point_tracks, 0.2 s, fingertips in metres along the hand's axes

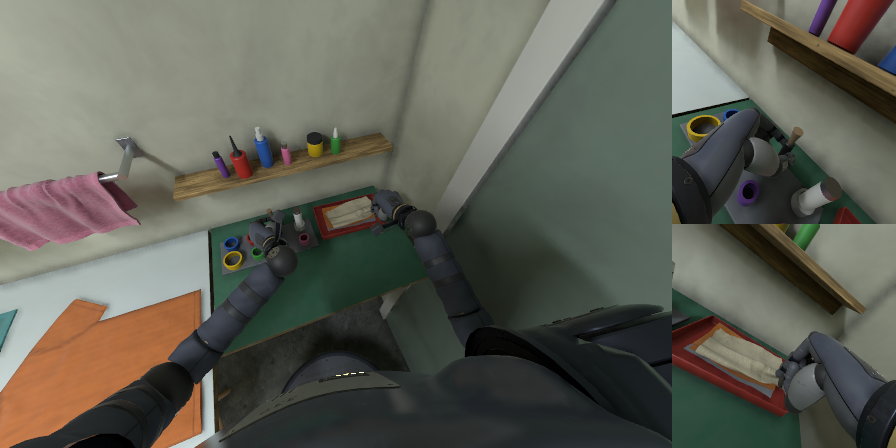R 126 -45 748, -19 25 95, -27 -94 19, 0, tips 21 44 80, 18 48 124, 6 44 74, -10 40 66, -23 39 59. L -199 -12 708, 14 -36 92, 99 14 -10, 3, tips 16 -35 124, 16 -61 125, 6 -45 63, -11 -43 56, -22 -42 51. Base. Camera 652, 0 -59 -81
0: (387.6, 196.5, 0.634)
1: (373.7, 212.2, 0.746)
2: (371.9, 206.6, 0.750)
3 thumb: (0.021, 0.044, 0.080)
4 index: (0.018, 0.048, 0.124)
5 middle: (0.006, 0.044, 0.074)
6 ring: (-0.010, 0.040, 0.066)
7 little: (-0.023, 0.039, 0.059)
10: (253.9, 234.8, 0.598)
11: (275.4, 219.6, 0.707)
12: (268.5, 218.7, 0.709)
13 thumb: (0.016, -0.035, 0.124)
14 index: (0.016, -0.061, 0.125)
15 middle: (0.006, -0.045, 0.063)
16 ring: (-0.011, -0.043, 0.056)
17 little: (-0.022, -0.042, 0.051)
base: (0.000, 0.000, 0.000)

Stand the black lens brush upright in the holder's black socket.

3 thumb: (0.022, 0.044, 0.081)
4 index: (0.018, 0.047, 0.124)
5 middle: (0.006, 0.044, 0.075)
6 ring: (-0.010, 0.040, 0.067)
7 little: (-0.023, 0.039, 0.060)
10: (254.5, 235.8, 0.602)
11: (275.4, 220.5, 0.712)
12: (269.3, 219.7, 0.713)
13 thumb: (0.016, -0.045, 0.121)
14 index: (0.017, -0.052, 0.123)
15 middle: (0.006, -0.045, 0.062)
16 ring: (-0.011, -0.044, 0.055)
